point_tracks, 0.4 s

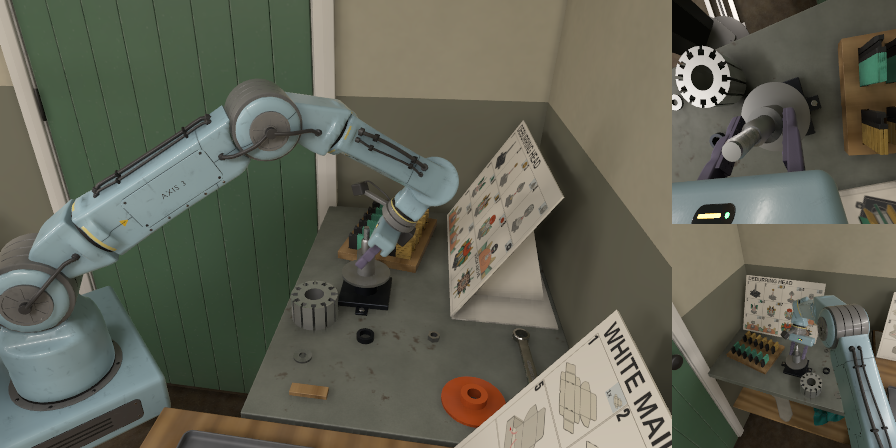R 65 50 986, -54 64 55, 30 -46 84, 44. Camera 606, -1 -88 -47
0: (405.0, 208.0, 0.920)
1: (363.7, 256.5, 0.959)
2: (371.8, 240.2, 1.013)

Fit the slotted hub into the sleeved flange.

0: (405.6, 199.8, 0.916)
1: (364.1, 248.9, 0.954)
2: (372.2, 233.0, 1.008)
